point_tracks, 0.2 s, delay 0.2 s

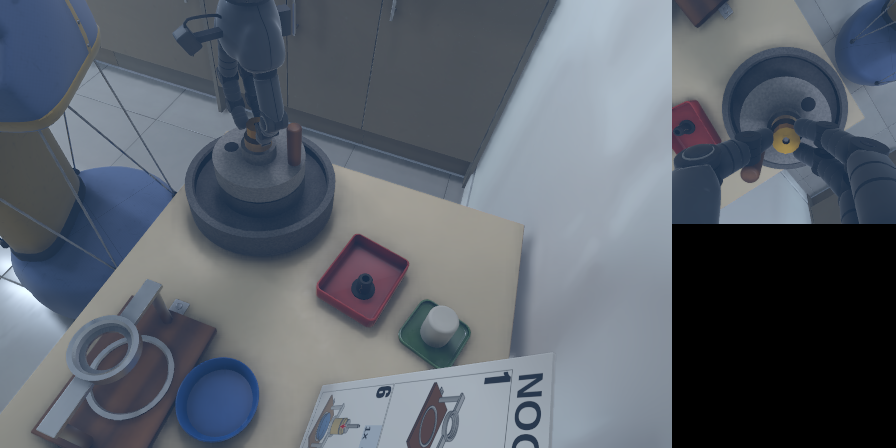R -110 -142 602, -8 60 80, -50 -72 48, 21, tips 0 -23 176, 15 20 177, -15 21 178. Camera 577, 8 -60 -80
0: (249.7, 40.9, 0.507)
1: (262.2, 130.1, 0.592)
2: (250.0, 112.5, 0.612)
3: (0.000, -0.023, 0.176)
4: (0.015, 0.020, 0.177)
5: (-0.015, 0.021, 0.178)

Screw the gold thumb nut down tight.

0: (248.2, 40.2, 0.506)
1: (251.8, 126.3, 0.594)
2: (258.4, 115.1, 0.609)
3: (0.000, -0.003, 0.168)
4: (0.015, 0.008, 0.173)
5: (-0.015, 0.005, 0.172)
